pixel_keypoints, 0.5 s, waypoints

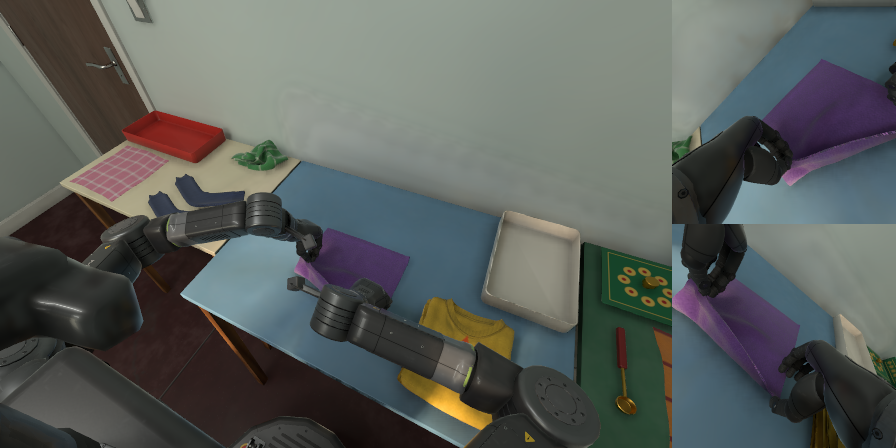R 54 197 712, 5 67 74, 54 -64 55, 38, tips 15 20 124, 21 73 125, 4 73 125, -13 74 121, -28 75 109. L -68 87 808, -2 77 64, -62 49 -61, 0, tips 16 -46 122, 21 -54 125, 4 -57 125, -13 -52 122, -27 -53 110. Base. Camera 725, -5 -67 -74

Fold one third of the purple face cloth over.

R522596511515653512529622510t500500500i500500500m500500500r500500500l500500500 L471495500t502488494i499508496m500505498r500500500l500500500 B500500500
